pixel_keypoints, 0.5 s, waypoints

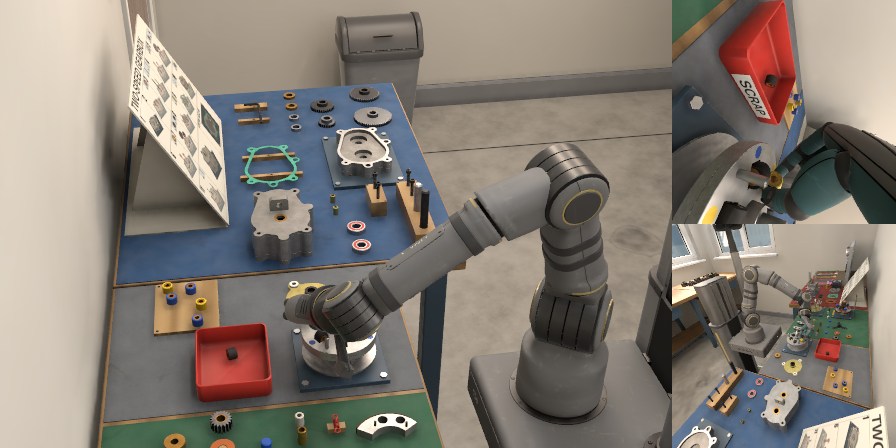R -29 143 1403, 27 21 94, -93 -20 31, 6, tips 13 26 104, 13 52 105, 6 38 53. Base. Camera 979, -1 -83 -56

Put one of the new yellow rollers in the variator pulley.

R455626500486643501473639499t501504499i501495499m500500500 B500500500
